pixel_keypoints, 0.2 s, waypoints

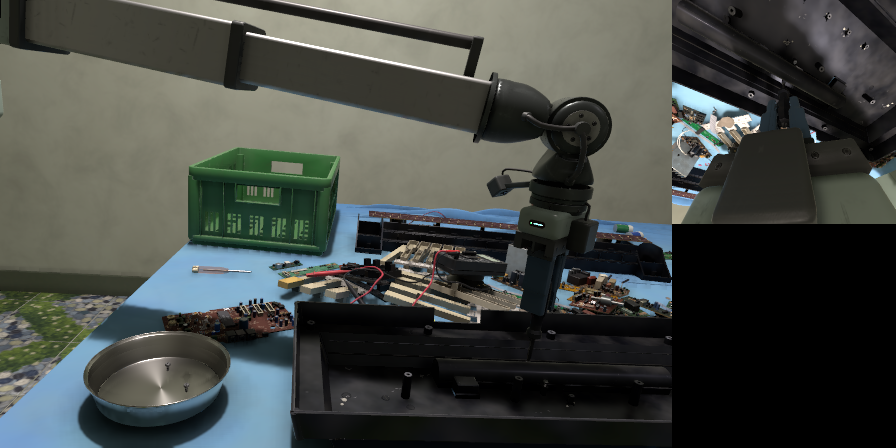R 258 97 624, -8 96 26, -72 13 -68, 18. Camera 342, 8 -96 -26

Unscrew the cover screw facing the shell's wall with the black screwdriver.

R717481500698611501700624498
